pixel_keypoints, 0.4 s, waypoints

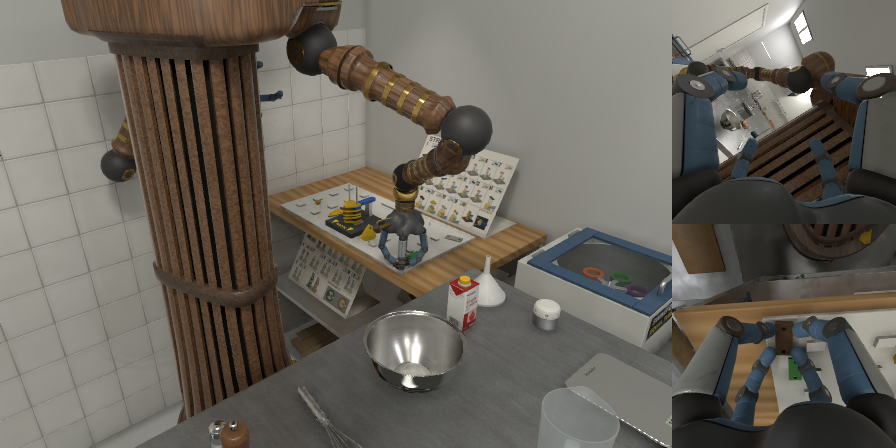R 213 115 1638, 2 90 44, 18 -43 88, 38, tips 0 -29 179, 29 1 178, 1 28 179, -30 -1 179. L -250 -430 1646, 65 2 -76, 1 -100 -1, 138, tips 0 79 179, 78 0 179, 0 -79 179, -78 0 179. Base. Camera 1714, -2 -90 -44

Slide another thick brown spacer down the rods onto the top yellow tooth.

R567499498564554502566544494t500505498i494499497m499496498r504502498 L403309500422260500422338500t500500500i501500500m500500500r499500500 B500500500
